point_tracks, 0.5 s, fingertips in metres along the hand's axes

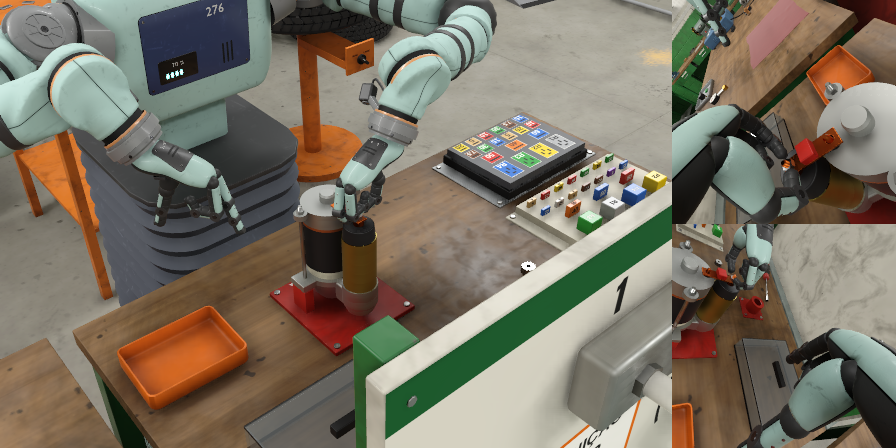R -159 -1 904, 4 80 60, 98 9 -18, 60, tips 13 -11 103, 13 88 104, 5 37 63. L 32 -8 1028, 4 79 61, 66 -48 58, 6, tips 14 -26 91, 15 -53 91, 6 -36 62. Base. Camera 795, -3 -80 -60
0: (183.2, 132.7, 0.832)
1: (166.9, 218.8, 0.911)
2: (231.7, 225.0, 0.897)
3 thumb: (0.013, -0.011, 0.103)
4 index: (0.013, 0.088, 0.104)
5 middle: (0.005, 0.037, 0.063)
10: (357.0, 139.3, 0.955)
11: (365.0, 212.2, 1.036)
12: (352.3, 221.5, 1.020)
13 thumb: (0.014, -0.026, 0.091)
14 index: (0.015, -0.053, 0.091)
15 middle: (0.006, -0.036, 0.062)
base: (0.000, 0.000, 0.000)

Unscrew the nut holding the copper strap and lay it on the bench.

0: (182.7, 133.6, 0.831)
1: (166.4, 219.6, 0.911)
2: (231.1, 225.9, 0.896)
3 thumb: (0.013, -0.010, 0.103)
4 index: (0.013, 0.089, 0.104)
5 middle: (0.005, 0.037, 0.062)
10: (355.4, 139.2, 0.955)
11: (364.4, 216.5, 1.027)
12: (349.6, 218.3, 1.025)
13 thumb: (0.014, -0.031, 0.091)
14 index: (0.015, -0.048, 0.091)
